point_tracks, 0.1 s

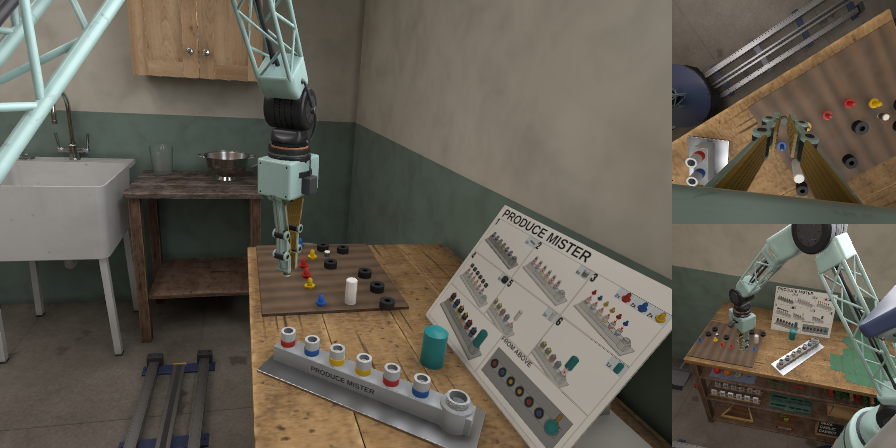R -111 83 996, -6 93 35, 45 -29 84, 15. Base. Camera 1374, 6 -94 -33
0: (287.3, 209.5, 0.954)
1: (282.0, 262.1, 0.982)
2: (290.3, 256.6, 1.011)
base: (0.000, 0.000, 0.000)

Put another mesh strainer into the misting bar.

0: (292.4, 214.9, 0.902)
1: (286.9, 270.4, 0.929)
2: (294.7, 265.2, 0.955)
